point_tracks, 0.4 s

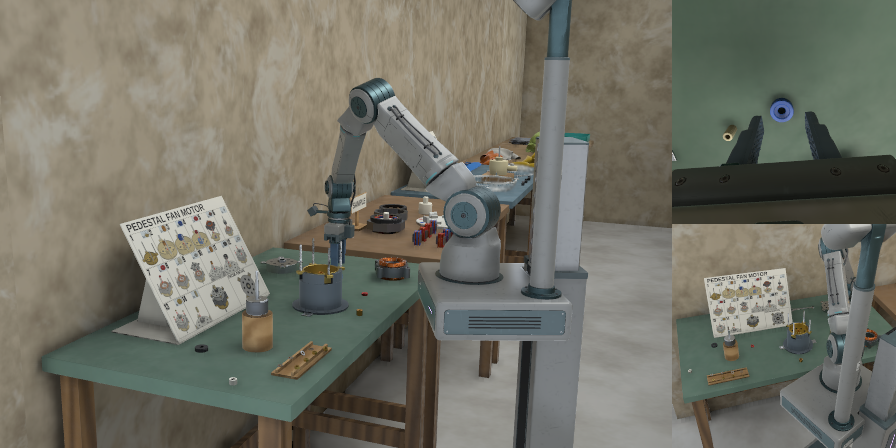R 6 111 2278, -2 98 21, 38 -19 91, 44. Base. Camera 1450, 1 -98 -21
0: (337.7, 220.8, 2.253)
1: (332.8, 263.0, 2.249)
2: (341.0, 258.0, 2.307)
base: (0.000, 0.000, 0.000)

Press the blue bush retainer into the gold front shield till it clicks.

0: (337.3, 224.2, 2.253)
1: (332.4, 266.4, 2.250)
2: (340.6, 261.3, 2.308)
